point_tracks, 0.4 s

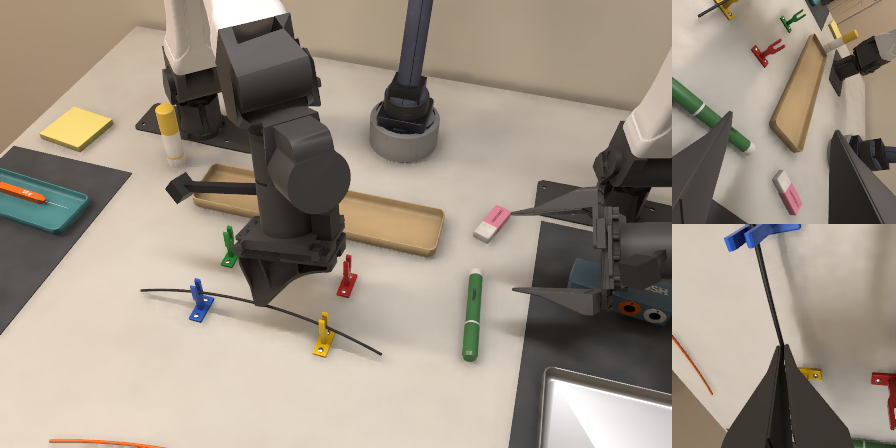R -82 78 694, 7 89 45, 31 -45 84, 3. L 194 28 659, -87 3 49, 0 -100 5, 75. Camera 604, -1 -69 -72
0: (245.0, 194.0, 0.639)
1: (255.1, 300.6, 0.684)
2: (263.6, 289.3, 0.703)
10: (652.7, 249.6, 0.600)
11: (522.0, 204.4, 0.662)
12: (523.8, 296.7, 0.657)

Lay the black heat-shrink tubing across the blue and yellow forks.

0: (245.6, 194.0, 0.639)
1: (251.4, 305.5, 0.676)
2: (267.0, 284.7, 0.711)
10: (652.6, 249.6, 0.600)
11: (522.0, 204.4, 0.662)
12: (523.7, 296.7, 0.657)
